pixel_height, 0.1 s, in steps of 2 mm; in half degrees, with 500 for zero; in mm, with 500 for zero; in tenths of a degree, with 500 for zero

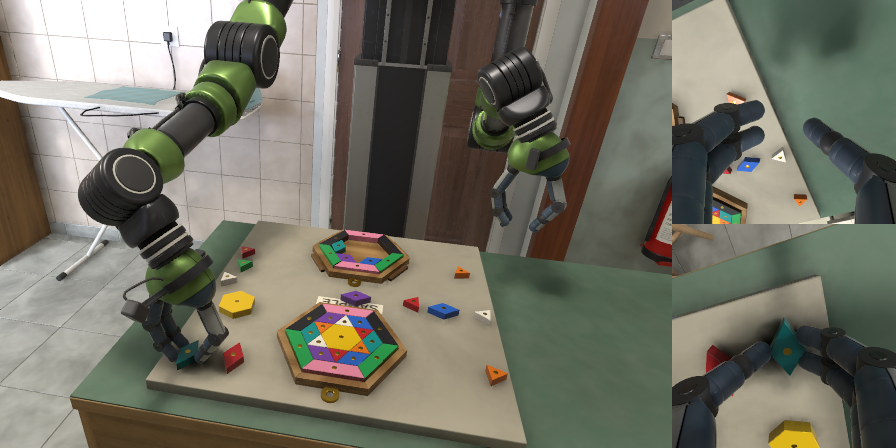R -176 441 474, 0 100 0, -94 0 33, 20, tips 0 -19 145, 12 18 146, -12 18 146. L 335 327 699, 0 100 0, 82 0 -57, 31, tips 0 24 146, 12 -24 147, -12 -23 147. Base. Camera 1307, 2 45 89, 100 -5 0

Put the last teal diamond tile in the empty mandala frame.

R188346435500500500485t500506499i500495498m500496499 L520218490m500500500 B500500500
